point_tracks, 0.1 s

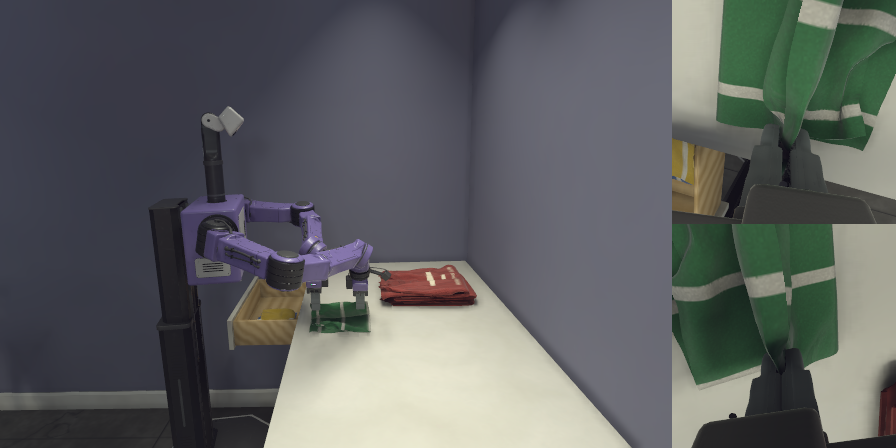R 83 274 1507, 4 87 50, 1 -50 87, 5. L -68 279 1515, 3 93 37, -2 37 -93, 9. Base. Camera 1456, -3 -98 -21
0: (358.8, 275.0, 1.448)
1: (359.4, 305.7, 1.497)
2: (359.1, 301.0, 1.518)
10: (313.3, 273.2, 1.470)
11: (314.8, 306.5, 1.501)
12: (315.3, 301.9, 1.528)
base: (0.000, 0.000, 0.000)

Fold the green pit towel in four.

0: (359.1, 287.2, 1.419)
1: (359.6, 315.0, 1.483)
2: (359.3, 310.1, 1.500)
10: (312.7, 282.7, 1.450)
11: (314.5, 315.0, 1.488)
12: (314.9, 310.5, 1.511)
